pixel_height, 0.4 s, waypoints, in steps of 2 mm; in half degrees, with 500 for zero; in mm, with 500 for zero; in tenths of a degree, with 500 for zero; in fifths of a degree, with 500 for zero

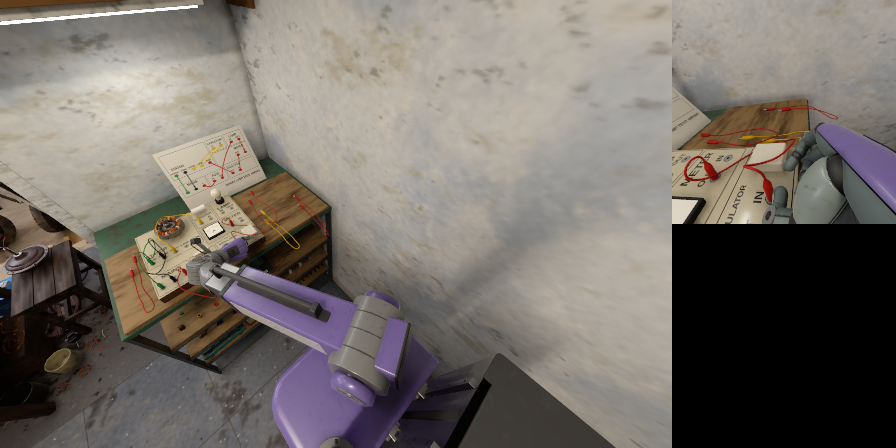R -396 728 523, -39 67 63, 85 0 53, 6, tips 18 29 104, 18 66 105, 7 36 85, -8 31 77, -18 32 69. Base. Head -42 50. Camera 1673, 0 76 65, 100 0 0

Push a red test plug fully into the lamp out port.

R235244476500500500499t500500500i500500500m500501502r500501501l500501501 B500500500
